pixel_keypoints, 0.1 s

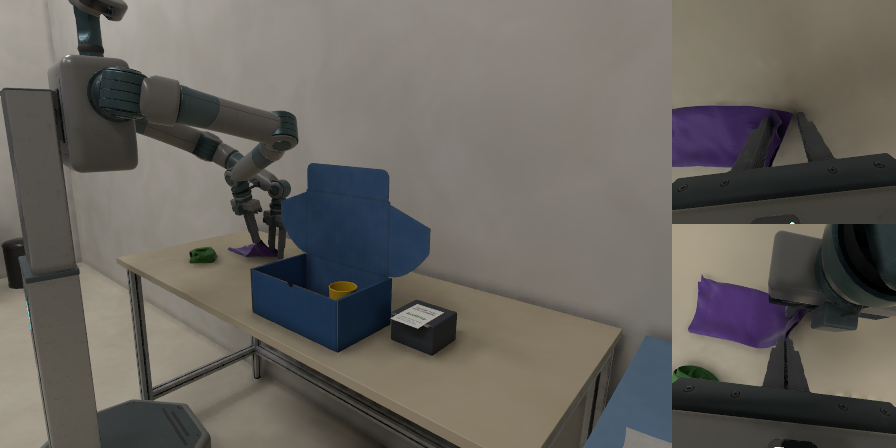R -306 58 1705, 19 89 41, 72 16 -68, 2. L -235 120 1747, -8 97 22, 72 21 -66, 44. Base. Camera 528, 0 -97 -23

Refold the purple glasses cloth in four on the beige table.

R411479500417519502422522498 L441500500444547502436542498 B500500500
